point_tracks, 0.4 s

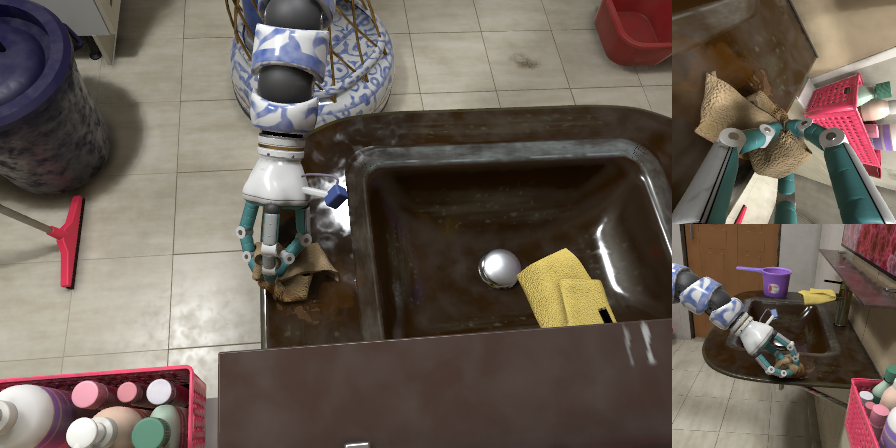R -88 59 668, -11 97 22, -87 2 -50, 11, tips 0 -11 145, 11 4 147, -13 12 146. Camera 1489, 6 -39 -92
0: (277.4, 179.3, 0.641)
1: (280.3, 266.2, 0.675)
2: (259.2, 267.5, 0.660)
3: (0.000, -0.011, 0.145)
4: (0.011, 0.004, 0.147)
5: (-0.013, 0.012, 0.146)

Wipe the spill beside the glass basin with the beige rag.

0: (276.6, 185.1, 0.646)
1: (278.1, 271.2, 0.679)
2: (260.1, 272.4, 0.666)
3: (0.000, 0.005, 0.137)
4: (-0.012, -0.007, 0.132)
5: (0.005, -0.003, 0.134)
